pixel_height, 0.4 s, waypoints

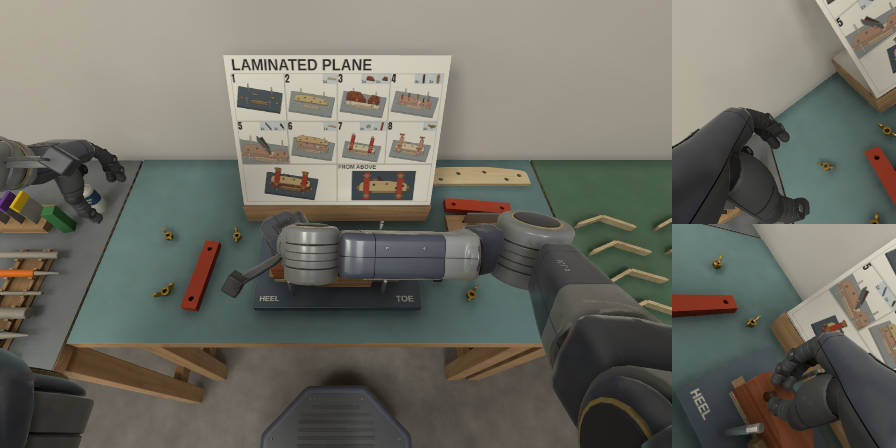R -98 559 288, 1 100 5, -50 -4 87, 13, tips 15 33 125, 24 59 125, 7 63 126, -10 42 60, -22 40 54. L -375 425 328, 0 100 0, 0 0 -100, 67, tips 15 -6 125, 24 -88 125, 7 -88 126, -10 -41 66, -22 -39 60. Base. Head 0 57. Camera 667, 0 84 54, 100 0 0

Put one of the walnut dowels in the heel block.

R281250099495500501507t500497500i499505500m500501499r500500504l500499505 L104194242t500500500i500499500m500499500r500500499l500500500
